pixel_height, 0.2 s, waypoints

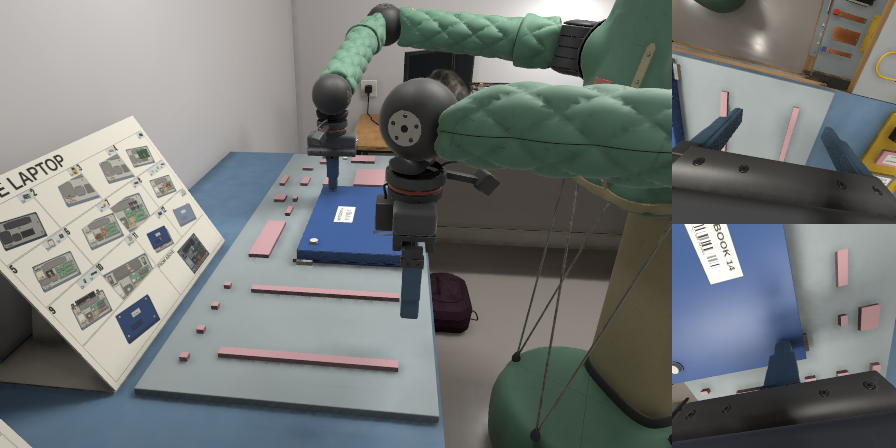R -13 409 1063, 0 100 0, -99 0 12, 0. L 90 334 515, 0 100 0, -13 0 -99, 110. Base. Camera 467, -1 44 90, 100 1 0

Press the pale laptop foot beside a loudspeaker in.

R332186049500500499500 L408280133 B500500500
